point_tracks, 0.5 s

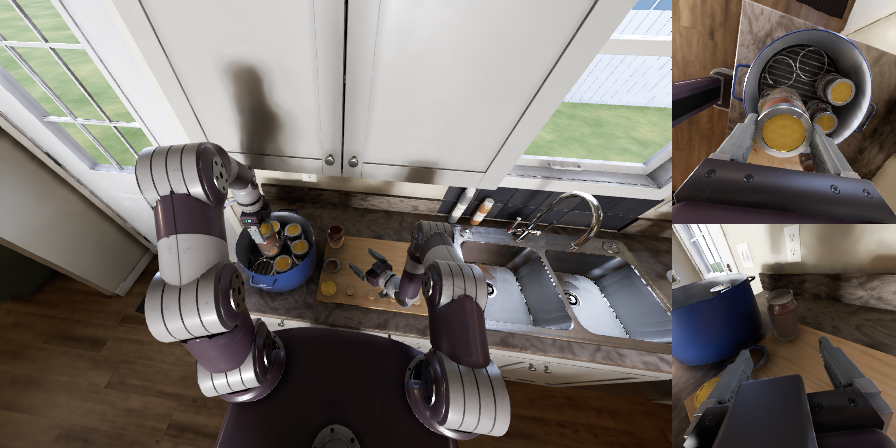R 103 141 903, -60 -44 67, 79 -48 38, 94. L -245 20 749, 0 62 78, 3 -78 62, 70. Base. Camera 904, 0 -62 -78
0: (382.7, 275.8, 0.822)
1: (349.9, 265.8, 0.881)
2: (370.9, 250.6, 0.925)
10: (251.2, 204.4, 0.655)
11: (264.7, 218.6, 0.777)
12: (258.4, 240.2, 0.721)
base: (0.000, 0.000, 0.000)

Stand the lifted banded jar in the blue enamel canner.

0: (368.1, 262.5, 0.859)
1: (337.7, 253.8, 0.919)
2: (358.5, 239.8, 0.962)
10: (225.6, 202.2, 0.692)
11: (238.0, 216.7, 0.809)
12: (240.8, 232.0, 0.772)
